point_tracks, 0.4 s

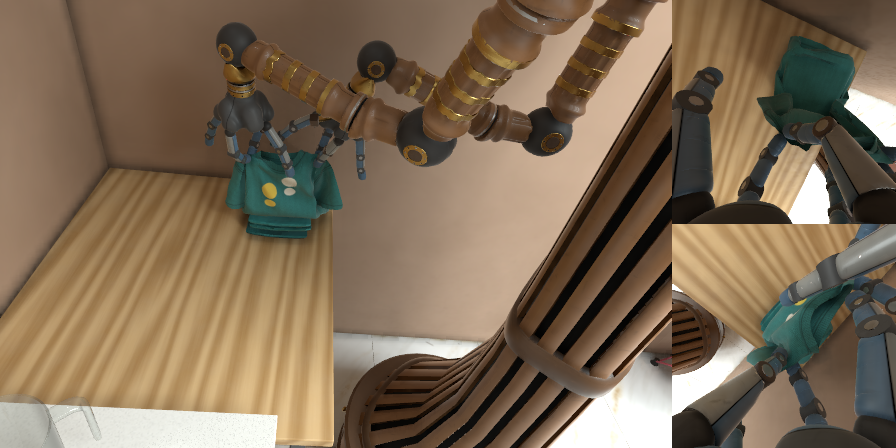R -42 -162 1082, -45 62 65, -1 -73 69, 0, tips 0 -6 182, 116 0 177, 0 13 183, -123 0 175. L -215 -167 1069, -7 66 75, 43 -65 62, 0, tips 0 11 175, 115 0 177, -1 -8 173, -116 0 177. Camera 827, 12 -77 -63
0: (340.1, 120.8, 1.004)
1: (318.1, 160.4, 1.075)
2: (318.3, 155.3, 1.089)
3: (0.000, -0.006, 0.182)
4: (0.116, 0.000, 0.177)
5: (0.000, 0.013, 0.183)
6: (-0.123, 0.000, 0.175)
10: (243.3, 113.5, 0.979)
11: (249.7, 152.7, 1.075)
12: (245.1, 157.2, 1.062)
13: (0.000, 0.011, 0.175)
14: (0.115, 0.000, 0.177)
15: (-0.001, -0.008, 0.173)
16: (-0.116, 0.000, 0.177)

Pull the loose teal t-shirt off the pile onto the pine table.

0: (342.1, 105.4, 0.981)
1: (319.6, 146.9, 1.052)
2: (319.7, 141.9, 1.065)
3: (0.000, 0.013, 0.172)
5: (0.000, -0.014, 0.166)
6: (-0.129, 0.000, 0.171)
10: (242.9, 97.3, 0.956)
11: (249.6, 138.9, 1.051)
12: (244.9, 143.4, 1.039)
13: (0.000, 0.006, 0.172)
14: (0.116, 0.000, 0.177)
15: (0.000, -0.001, 0.169)
